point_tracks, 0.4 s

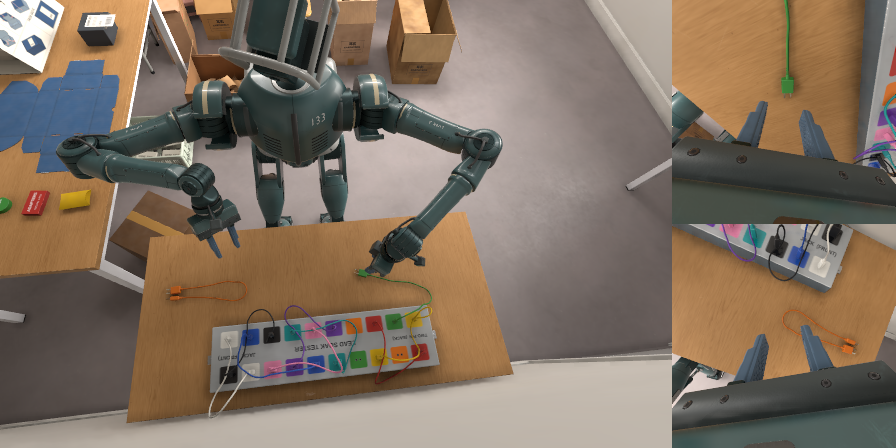R -287 63 863, 12 77 62, -75 48 -46, 43. L 111 118 985, -30 35 88, -46 76 -46, 42. Base. Camera 1045, 4 -41 -91
0: (210.0, 210.6, 0.788)
1: (236.6, 240.9, 0.877)
2: (215.3, 253.1, 0.849)
10: (389.6, 251.2, 0.879)
11: (367.5, 270.7, 0.971)
12: (375.8, 254.0, 0.999)
base: (0.000, 0.000, 0.000)

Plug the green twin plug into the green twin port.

0: (171.4, 197.4, 0.772)
1: (198.1, 228.9, 0.867)
2: (174.8, 240.0, 0.835)
10: (387.5, 259.5, 0.904)
11: (365.6, 276.8, 0.997)
12: (370.0, 258.2, 1.022)
